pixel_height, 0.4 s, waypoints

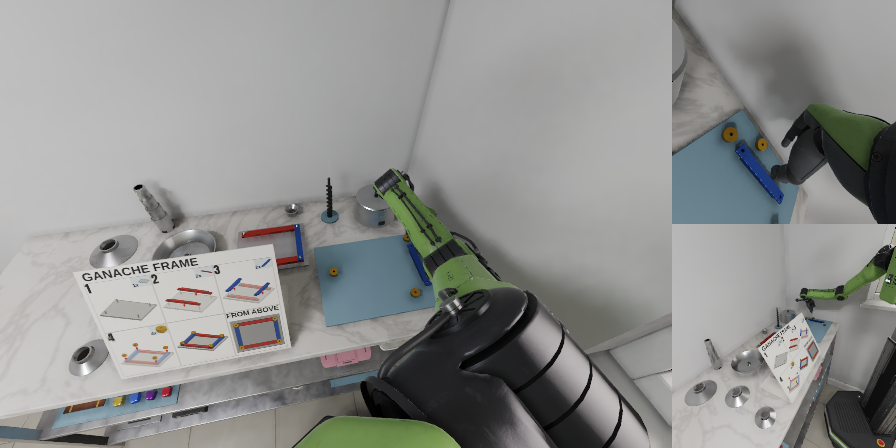R 260 642 530, 11 93 -34, 94 1 34, 20, tips 15 23 124, 15 71 125, 7 44 74, -10 40 66. Base. Head -38 48. Camera 751, 0 74 67, 100 0 0

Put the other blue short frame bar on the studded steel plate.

R420254062490518496501t500500500i500499500m500500500r500500500
